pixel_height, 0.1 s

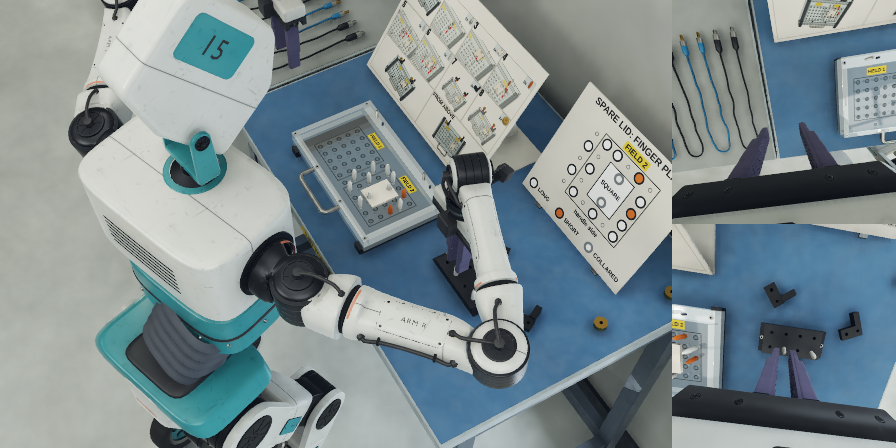R 174 1338 857, 0 100 0, 46 0 -89, 18. L -151 1274 1347, 0 100 0, 46 0 -89, 56. Base. Camera 1402, -3 82 58, 100 4 0

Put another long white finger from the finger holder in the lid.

R457260062500500500500 L286051128 B500500500
